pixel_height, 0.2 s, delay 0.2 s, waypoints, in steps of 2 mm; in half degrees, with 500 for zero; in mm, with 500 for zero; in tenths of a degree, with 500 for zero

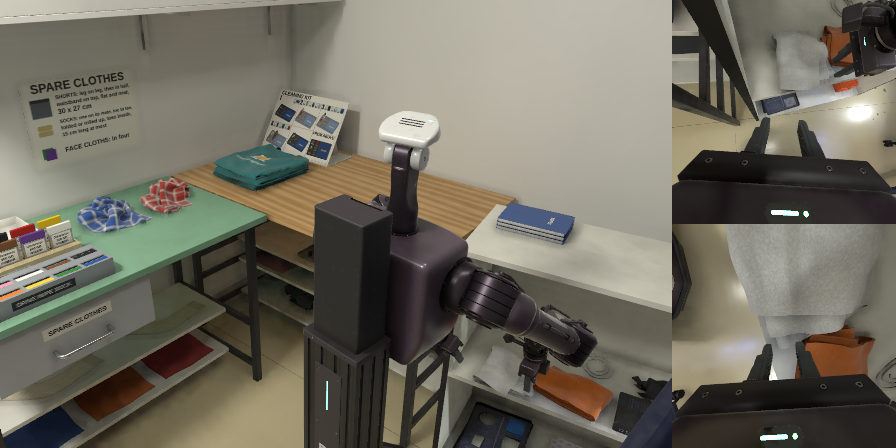R 628 1191 1353, 10 99 12, 61 -16 78, 33. L 378 1088 1355, 50 82 28, 62 -11 -78, 39. Base. Camera 1661, 1 43 90, 100 -2 0

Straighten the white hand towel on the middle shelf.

R528376245495475502504 L452354287500499500500 B501500500
